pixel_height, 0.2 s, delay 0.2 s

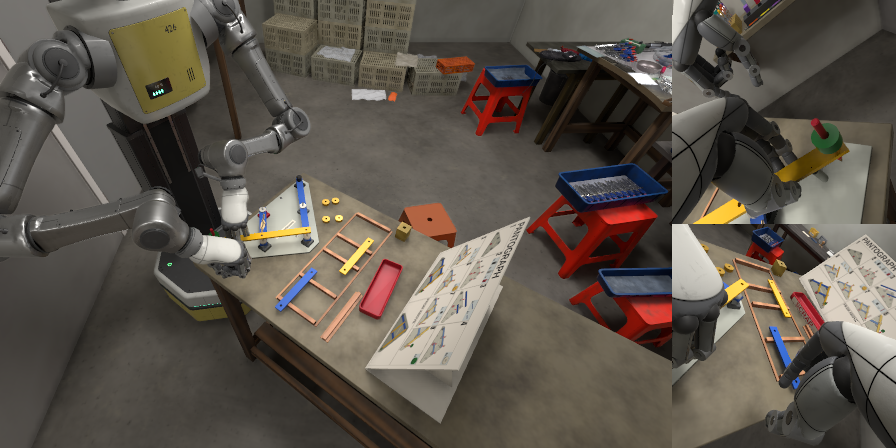R -231 714 467, 0 100 0, 99 0 16, 16, tips 15 28 134, 16 74 135, 7 47 80, -11 43 71. L -260 757 608, 0 100 0, -17 0 99, 16, tips 16 -33 134, 26 -65 135, 7 -65 135, -11 -46 61. Base. Camera 822, 2 75 66, 100 -3 0

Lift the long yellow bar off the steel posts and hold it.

R234271108500500500501t500500501i500500500m500500500r500500500 L236236071500500500486t501483495i499508497m499508496r500500500 B500500500
